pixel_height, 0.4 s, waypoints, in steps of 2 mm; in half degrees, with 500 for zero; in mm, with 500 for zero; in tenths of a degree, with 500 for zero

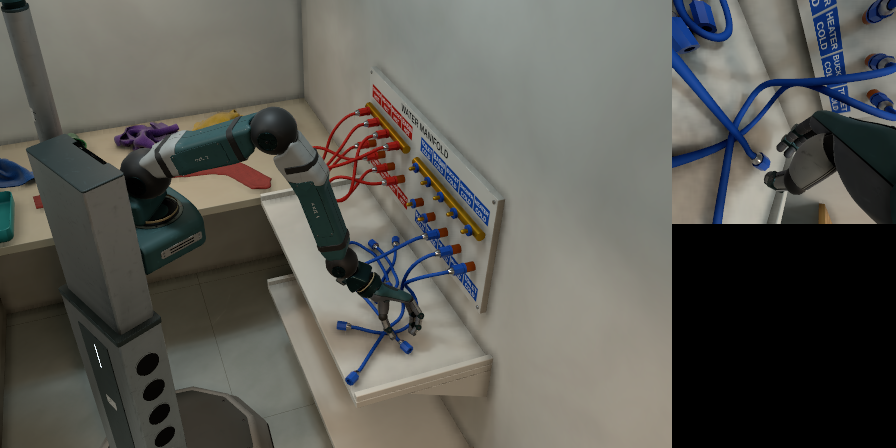R 155 1209 1204, 20 88 -44, 95 -6 31, 34, tips 15 23 125, 21 71 126, 4 71 125. Base. Camera 2046, 0 59 81, 100 0 0

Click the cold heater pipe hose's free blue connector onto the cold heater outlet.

R404342399499499500499t500499500 B500500500
